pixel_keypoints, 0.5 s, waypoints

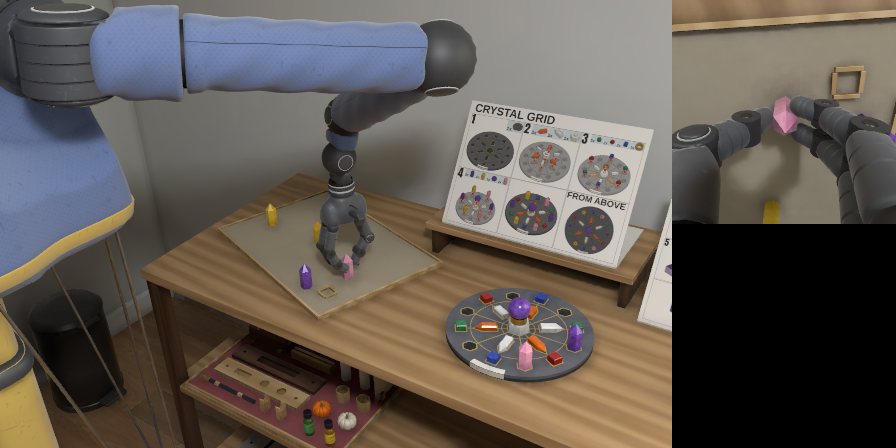R 27 85 1748, 7 88 48, -89 27 -36, 15, tips 0 -21 177, 15 15 178, -15 18 178. Base. Camera 981, -7 -87 -48

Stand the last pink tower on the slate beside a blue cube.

R508477495515542494507546497t500507497i500495498m500493497 B500501500
